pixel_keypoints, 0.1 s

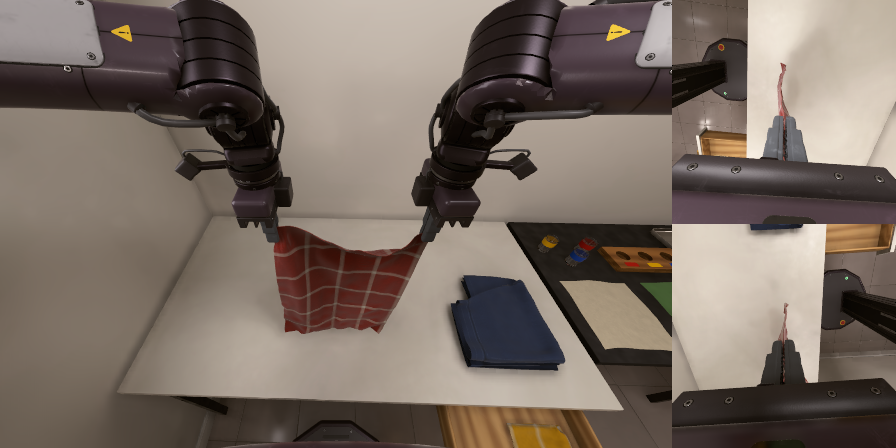R 165 16 433, 0 69 72, 0 72 -69, 2. L -113 17 433, 0 70 72, 0 -72 70, 2. Base. Head 0 46. Camera 1646, 0 -69 -72

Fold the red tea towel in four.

R613429500588503504592521495 L421430500438504504436522495 B500500500 E500501
